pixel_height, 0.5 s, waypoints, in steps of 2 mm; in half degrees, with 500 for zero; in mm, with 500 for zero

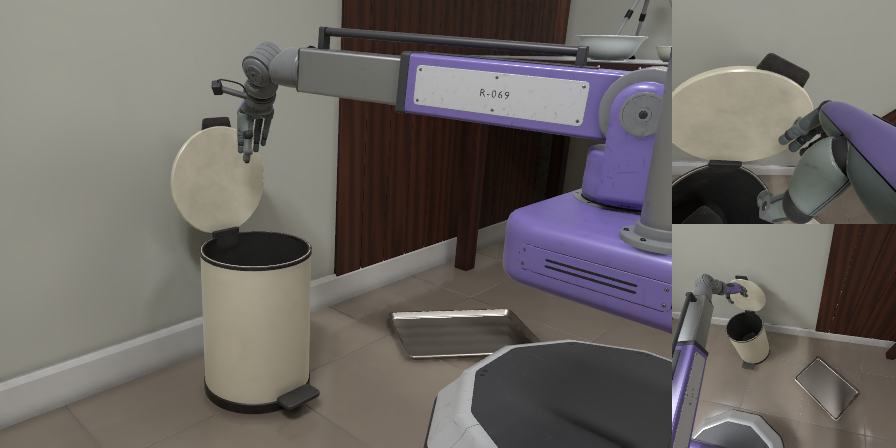R -191 231 1290, -8 99 7, -23 -8 97, 58, tips 15 11 122, 21 84 123, 4 84 123, -12 85 120, -28 86 105. Camera 787, 1 29 96, 100 -3 0

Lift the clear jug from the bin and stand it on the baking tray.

R258239179474544491501t500500500i500500500m500500500r500500500l500500500
